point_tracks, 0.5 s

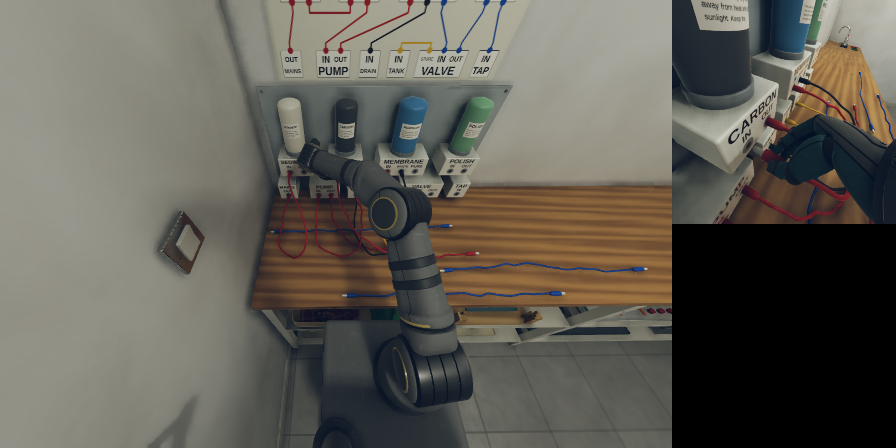R 9 -162 805, -16 10 98, 99 8 15, 9, tips 15 29 104, 19 49 105, 5 50 105. Base. Head 0 52. Camera 1538, 0 -61 -79
0: (344.0, 166.3, 0.687)
1: (333.4, 177.5, 0.802)
2: (341.3, 178.4, 0.807)
3: (0.015, 0.029, 0.104)
4: (0.019, 0.049, 0.105)
5: (0.005, 0.050, 0.105)
base: (0.000, 0.000, 0.000)
head: (-0.001, 0.909)

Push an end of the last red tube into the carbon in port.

0: (344.8, 162.6, 0.695)
1: (335.1, 175.8, 0.810)
2: (340.5, 176.5, 0.813)
3: (0.014, 0.042, 0.099)
4: (0.018, 0.043, 0.103)
5: (0.005, 0.043, 0.102)
